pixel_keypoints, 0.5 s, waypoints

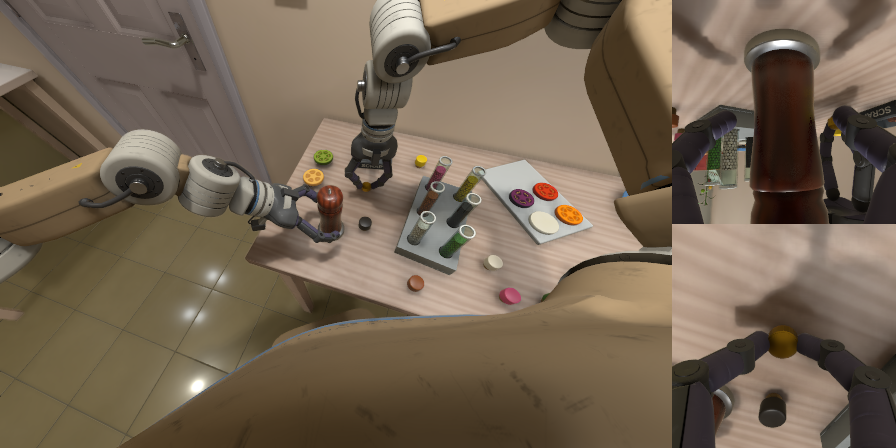R 77 -98 554, 0 51 86, 100 1 0, 17, tips 0 -18 145, 0 15 146. L -18 -16 487, 70 16 70, -29 -83 48, 73, tips 0 45 146, 0 -44 146. Base. Head -18 59. Camera 472, 0 -51 -86

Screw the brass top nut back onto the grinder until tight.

R535357391524428408532424415t500514494i500480491 L444492599484477572496530573t500500500i500500500 B500500500 E500499
